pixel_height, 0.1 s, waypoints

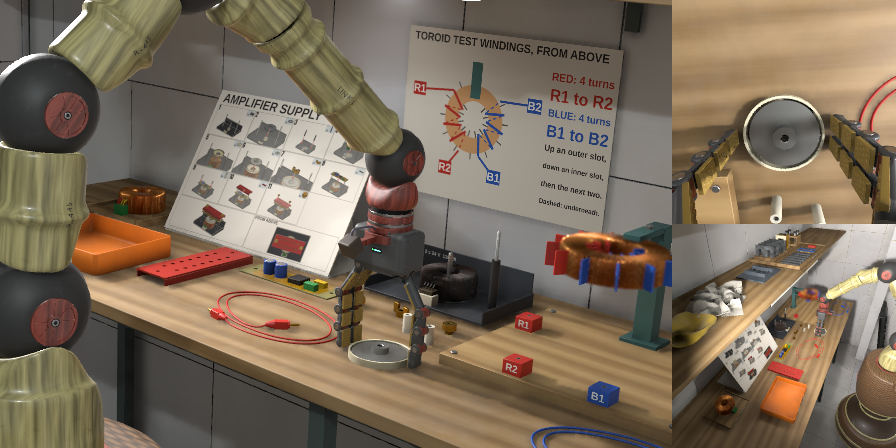R 97 571 1502, 0 100 0, -75 0 66, 106. Base. Camera 585, 1 25 97, 100 -6 0

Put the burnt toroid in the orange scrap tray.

R381339026499499500500 B501500500
